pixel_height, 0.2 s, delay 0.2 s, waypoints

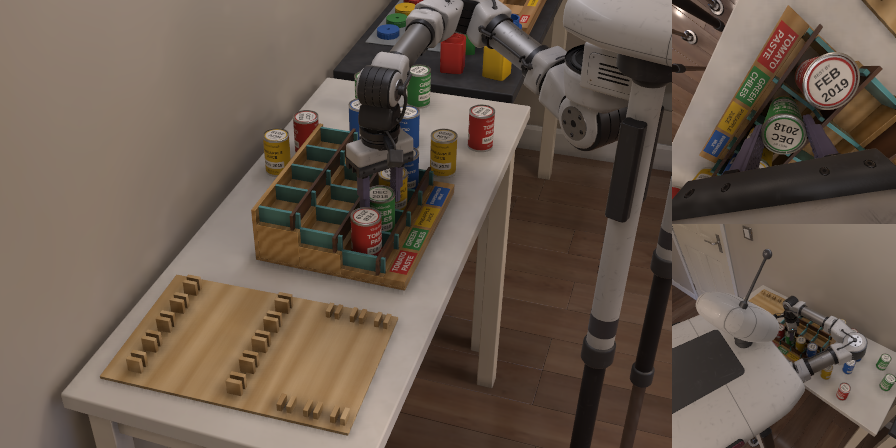R 48 961 1450, 0 100 0, -87 0 -49, 53. Base. Camera 1056, -2 57 82, 100 3 0

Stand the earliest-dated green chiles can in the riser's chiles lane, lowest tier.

R379198095501500500511 B500500500
